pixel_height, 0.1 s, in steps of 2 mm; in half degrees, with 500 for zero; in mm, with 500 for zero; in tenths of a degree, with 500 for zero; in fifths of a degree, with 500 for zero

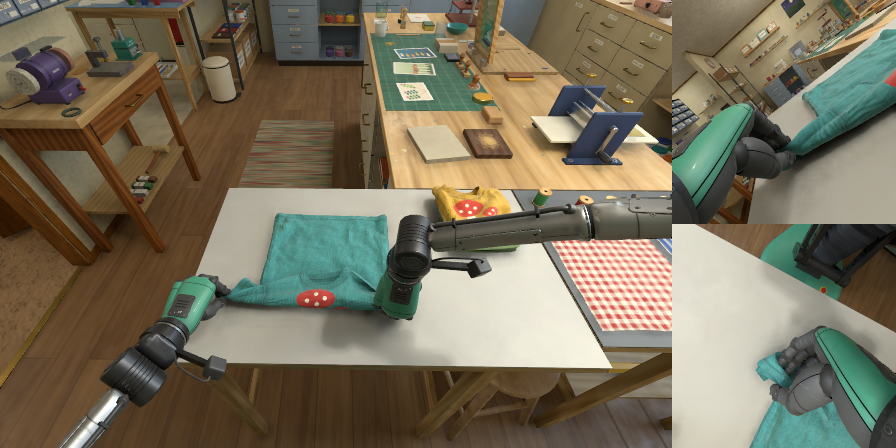R 139 557 337, 17 74 66, -19 68 -71, 22, tips 15 29 124, 21 66 125, 4 66 126, -13 65 122, -28 67 110. L -232 563 329, 10 84 54, -12 54 -83, 0, tips 16 -40 124, 22 -52 126, 4 -46 124, -13 -47 122, -28 -49 109. Base. Head 0 46. Camera 1453, 0 73 69, 100 0 0

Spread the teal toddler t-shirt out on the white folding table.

R404289449494501502513t500494501i499505500m501507499r501505500l501505499 L222295445t505458474i496527487m501510494r500499500l500499500 B500500500
